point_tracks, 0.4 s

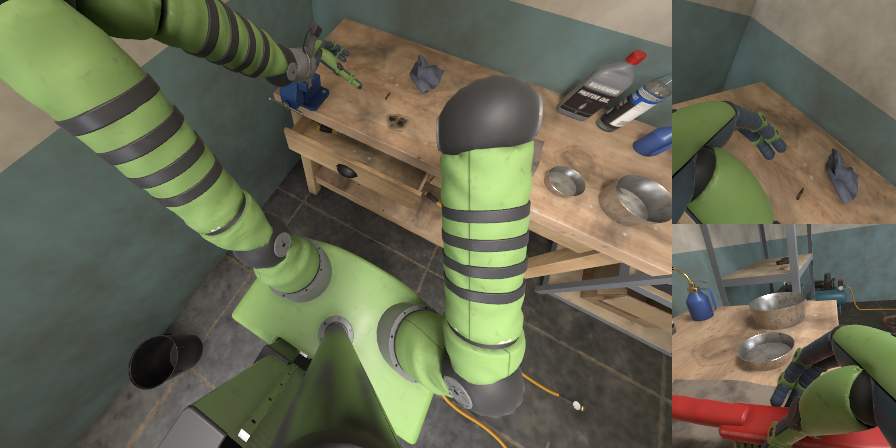R 560 -197 740, 46 -16 87, 81 47 -34, 35, tips 16 20 147, 24 69 144, 6 70 144. L 42 -437 634, 82 0 57, 27 88 -40, 118, tips 15 27 141, 23 -110 144, 6 -110 144. Camera 688, 0 -36 -93
0: (513.1, 160.3, 0.635)
1: (495.8, 160.3, 0.750)
2: (513.6, 166.6, 0.731)
3: (0.016, 0.020, 0.147)
4: (0.024, 0.069, 0.144)
5: (0.006, 0.070, 0.144)
10: (312.6, 50.1, 0.566)
11: (357.4, 84.2, 0.607)
12: (342.9, 54.6, 0.661)
13: (0.015, 0.027, 0.141)
14: (0.023, -0.110, 0.144)
15: (0.006, -0.110, 0.144)

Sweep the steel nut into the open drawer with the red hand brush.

0: (493.9, 153.1, 0.648)
1: (481.9, 155.5, 0.760)
2: (494.4, 159.6, 0.746)
3: (0.020, 0.051, 0.145)
4: (0.021, 0.048, 0.136)
5: (0.006, 0.057, 0.139)
10: (312.6, 50.1, 0.566)
11: (357.4, 84.2, 0.607)
12: (342.9, 54.6, 0.662)
